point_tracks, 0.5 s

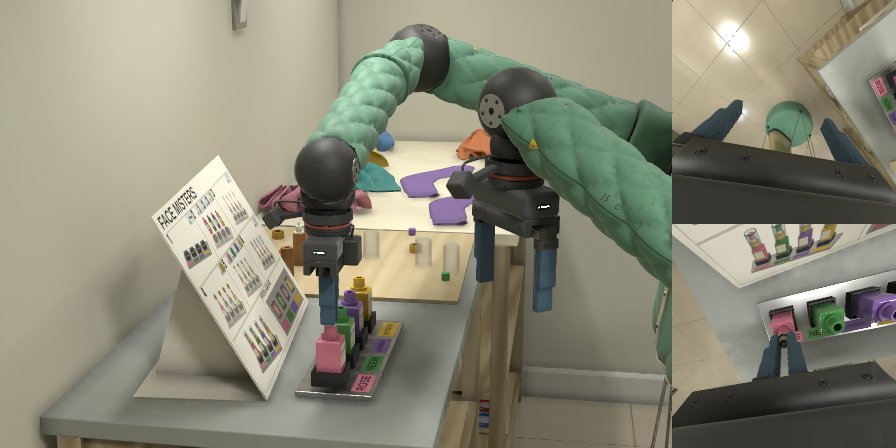R -9 127 1580, 1 97 26, 20 -26 94, 10. L 204 71 1296, 1 97 26, -41 -23 88, 110. Camera 642, -1 -97 -26
0: (327.0, 230.9, 1.549)
1: (326.1, 316.5, 1.566)
2: (330.6, 309.3, 1.594)
10: (514.4, 183.4, 1.265)
11: (482.0, 269.6, 1.354)
12: (543.9, 300.9, 1.239)

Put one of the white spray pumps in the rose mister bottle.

0: (326.7, 231.4, 1.549)
1: (324.8, 318.9, 1.558)
2: (331.6, 307.8, 1.602)
10: (514.4, 183.5, 1.265)
11: (482.0, 269.6, 1.354)
12: (543.8, 301.0, 1.239)
